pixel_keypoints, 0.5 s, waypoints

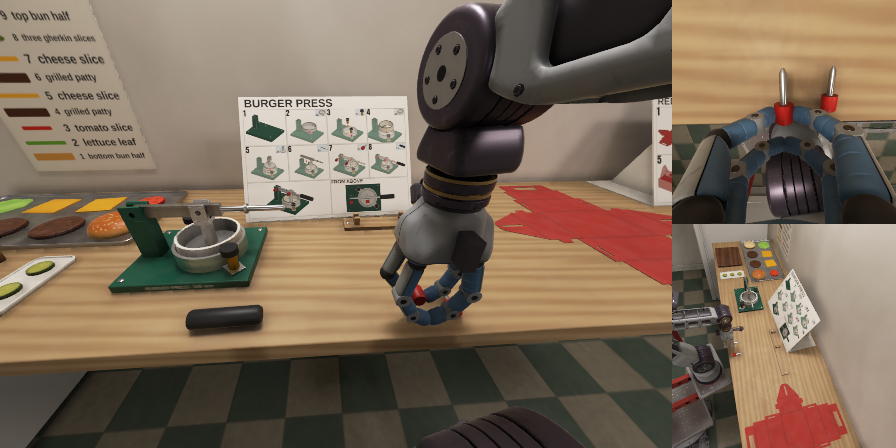R 112 104 301, 0 86 51, 100 -3 6, 14, tips 18 -15 145, 18 16 145, -18 5 142, -18 -5 142. Base. Head -21 31. Camera 291, 0 -86 -51

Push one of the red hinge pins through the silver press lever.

R612476457580604467596603464t500522490i500468483m500480489r500520488
